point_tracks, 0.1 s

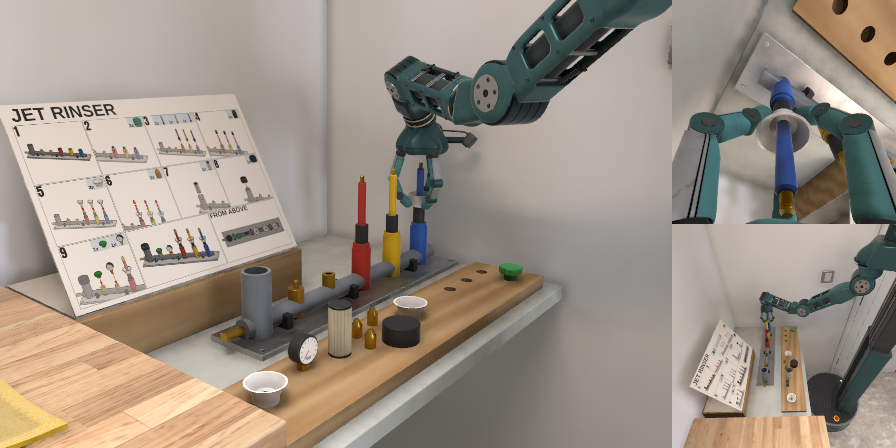R 164 -46 1248, -1 98 22, -56 17 -81, 28, tips 0 -23 151, 19 11 151, -19 11 151. Base. Camera 382, 0 -97 -25
0: (421.2, 138.1, 1.222)
1: (424.1, 197.9, 1.267)
2: (412.9, 201.5, 1.228)
3: (0.000, -0.023, 0.151)
4: (0.019, 0.011, 0.151)
5: (-0.019, 0.011, 0.151)
base: (0.000, 0.000, 0.000)

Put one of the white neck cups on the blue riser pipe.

0: (421.2, 138.0, 1.221)
1: (423.8, 197.8, 1.266)
2: (413.2, 201.2, 1.229)
5: (-0.019, 0.010, 0.151)
